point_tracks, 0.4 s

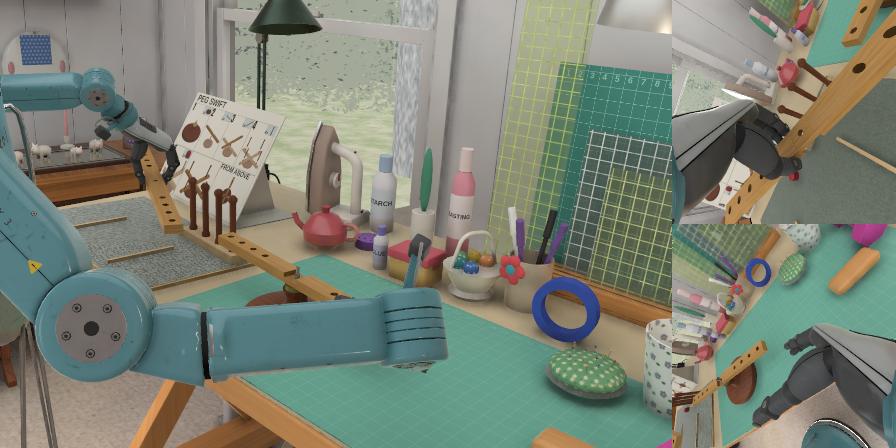R 51 128 879, -51 -8 86, 69 55 46, 96, tips 15 -12 123, 21 106 124, 4 106 125. L -386 -99 1492, -14 83 54, -93 8 -36, 28, tips 15 -23 124, 24 -66 126, 6 -66 125. Base. Camera 573, 5 -95 -32
0: (435.8, 347.3, 0.776)
1: (343.6, 301.7, 0.852)
2: (405.2, 346.8, 0.906)
3: (0.015, -0.012, 0.123)
4: (0.021, 0.106, 0.124)
5: (0.004, 0.106, 0.125)
10: (153.5, 125.7, 1.427)
11: (141.8, 177.2, 1.484)
12: (164.8, 176.0, 1.501)
13: (0.015, -0.023, 0.124)
14: (0.024, -0.066, 0.126)
15: (0.006, -0.066, 0.125)
base: (0.000, 0.000, 0.000)

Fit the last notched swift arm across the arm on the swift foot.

0: (435.8, 347.3, 0.776)
1: (343.5, 301.7, 0.852)
2: (405.2, 346.8, 0.905)
10: (176.4, 114.9, 1.361)
11: (170.5, 169.0, 1.424)
12: (187.0, 169.3, 1.428)
13: (0.019, -0.055, 0.113)
14: (0.021, -0.048, 0.120)
15: (0.006, -0.052, 0.119)
